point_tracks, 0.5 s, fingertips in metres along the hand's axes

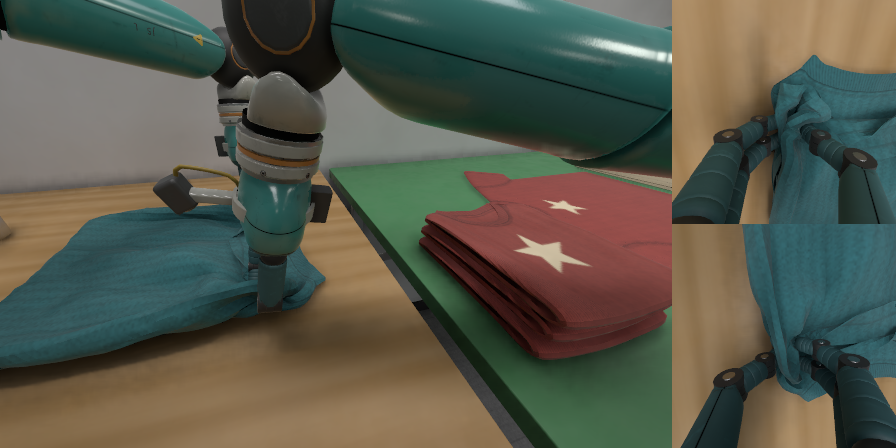R -76 76 261, -22 81 54, -25 -58 77, 9, tips 0 -7 146, 12 20 147, -12 19 147. L -146 -23 438, 3 91 41, 26 39 -88, 15, tips 0 26 146, 12 -7 147, -12 -4 147. Base. Head 0 30. Camera 222, 0 -87 -50
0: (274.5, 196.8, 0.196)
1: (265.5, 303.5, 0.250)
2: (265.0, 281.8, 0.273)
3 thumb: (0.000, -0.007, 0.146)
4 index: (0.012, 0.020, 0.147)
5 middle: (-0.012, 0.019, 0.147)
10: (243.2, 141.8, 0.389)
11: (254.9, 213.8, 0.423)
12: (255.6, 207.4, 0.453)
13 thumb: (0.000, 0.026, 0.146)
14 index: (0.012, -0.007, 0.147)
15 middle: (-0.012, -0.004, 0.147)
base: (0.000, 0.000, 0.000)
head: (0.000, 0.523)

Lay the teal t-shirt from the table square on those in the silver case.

0: (274.9, 199.5, 0.197)
1: (265.6, 302.0, 0.254)
2: (265.2, 287.2, 0.269)
3 thumb: (0.000, 0.024, 0.126)
4 index: (0.012, -0.006, 0.136)
5 middle: (-0.012, -0.007, 0.135)
10: (242.8, 142.6, 0.389)
11: (254.6, 213.2, 0.429)
12: (255.1, 209.4, 0.447)
13 thumb: (0.000, 0.003, 0.137)
14 index: (0.012, 0.011, 0.139)
15 middle: (-0.012, 0.013, 0.139)
